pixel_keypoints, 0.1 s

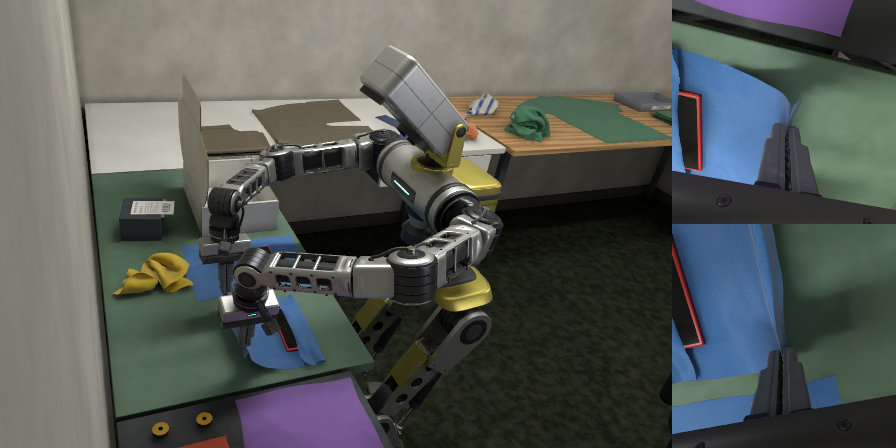R -257 146 1319, -5 93 35, -92 9 -38, 2. L -190 240 1171, -18 76 62, -92 9 -38, 2. Base. Camera 895, 11 -86 -50

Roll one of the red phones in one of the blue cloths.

R398506496404576498393578496 L424596496412657496425653498 B500500500
